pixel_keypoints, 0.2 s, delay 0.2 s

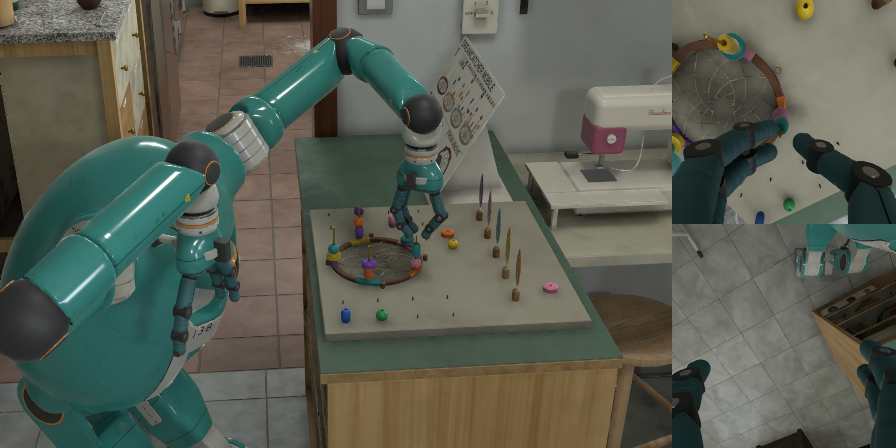R -188 133 1393, 1 88 47, 35 -44 82, 126, tips 0 -75 146, 12 74 147, -12 74 147. L 156 11 1849, 1 89 46, 86 23 -46, 13, tips 0 16 145, 12 -14 146, -12 -13 146. Base. Camera 1826, -1 -88 -47

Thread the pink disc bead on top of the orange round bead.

R363528500 L613385470626480467594468475t500515500i500483500m500483500
